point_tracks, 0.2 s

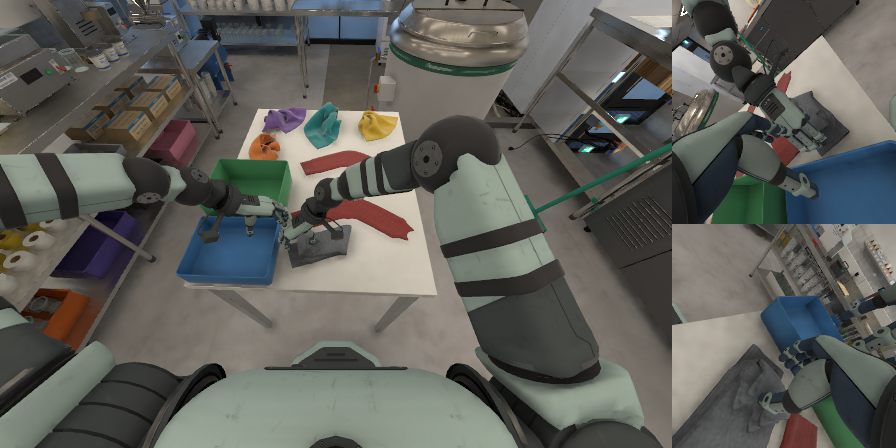R -103 58 640, 2 56 83, -97 21 -12, 49, tips 12 9 104, 18 70 105, 3 71 105, -10 71 102. L -172 9 569, -1 56 83, -92 32 -22, 77, tips 12 7 104, 17 -80 107, 3 -86 105, -11 -86 103. Base. Head 0 56. Camera 1411, 0 -56 -83
0: (291.6, 219.4, 0.541)
1: (311.1, 240.8, 0.644)
2: (287.0, 246.1, 0.636)
3: (0.012, 0.009, 0.104)
4: (0.018, 0.070, 0.105)
5: (0.003, 0.071, 0.105)
6: (-0.010, 0.071, 0.102)
10: (253.1, 195.0, 0.469)
11: (247.8, 232.7, 0.558)
12: (285.7, 220.3, 0.580)
13: (0.012, 0.007, 0.104)
14: (0.017, -0.080, 0.107)
15: (0.003, -0.086, 0.105)
16: (-0.011, -0.086, 0.103)
base: (0.000, 0.000, 0.000)
head: (0.000, 0.978)

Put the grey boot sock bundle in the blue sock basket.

0: (288.8, 212.3, 0.514)
1: (309.1, 235.8, 0.618)
2: (283.6, 240.8, 0.609)
3: (0.012, 0.007, 0.104)
4: (0.018, 0.071, 0.105)
10: (253.9, 196.3, 0.472)
11: (247.9, 233.8, 0.560)
12: (286.0, 221.4, 0.582)
14: (0.018, -0.086, 0.105)
15: (0.003, -0.085, 0.105)
16: (-0.011, -0.087, 0.103)
